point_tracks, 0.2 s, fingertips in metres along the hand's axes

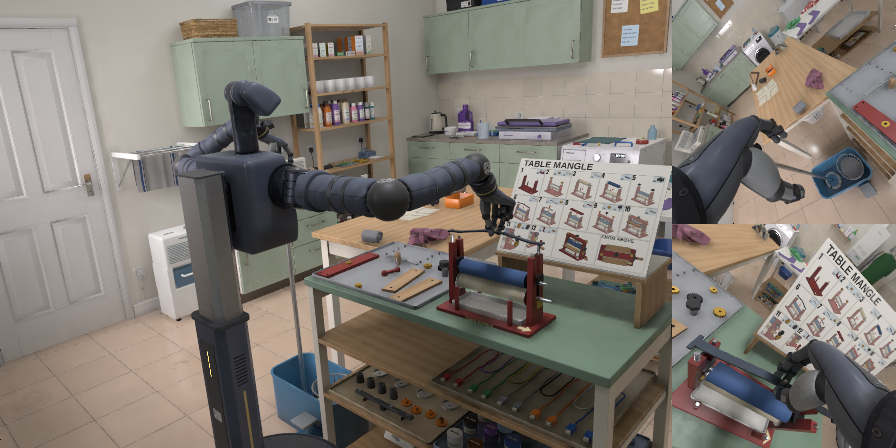R 435 18 1504, 8 96 26, 74 -23 63, 7, tips 14 35 124, 24 57 125, 6 58 125, -10 43 56, -22 42 51. L -215 -225 2096, 8 96 27, -74 24 -63, 75, tips 15 -2 125, 24 -92 125, 6 -92 126, -10 -40 66, -21 -40 59. Base. Camera 701, -8 -96 -26
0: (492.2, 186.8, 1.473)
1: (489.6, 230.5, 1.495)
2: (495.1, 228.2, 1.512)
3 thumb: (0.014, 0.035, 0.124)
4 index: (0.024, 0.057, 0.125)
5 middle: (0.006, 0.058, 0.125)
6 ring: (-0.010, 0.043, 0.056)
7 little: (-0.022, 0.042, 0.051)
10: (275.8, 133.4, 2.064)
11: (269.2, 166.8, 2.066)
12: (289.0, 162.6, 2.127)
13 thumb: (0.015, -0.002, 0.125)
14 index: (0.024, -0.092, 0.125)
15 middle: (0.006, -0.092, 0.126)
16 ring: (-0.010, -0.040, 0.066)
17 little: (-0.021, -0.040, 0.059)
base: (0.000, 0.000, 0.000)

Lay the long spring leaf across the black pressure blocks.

0: (492.1, 187.1, 1.472)
1: (490.2, 230.5, 1.497)
2: (494.2, 228.8, 1.510)
3 thumb: (0.016, 0.051, 0.119)
4 index: (0.023, 0.048, 0.122)
5 middle: (0.006, 0.051, 0.122)
6 ring: (-0.011, 0.043, 0.056)
10: (275.8, 133.4, 2.065)
11: (269.1, 166.8, 2.066)
12: (288.9, 162.6, 2.127)
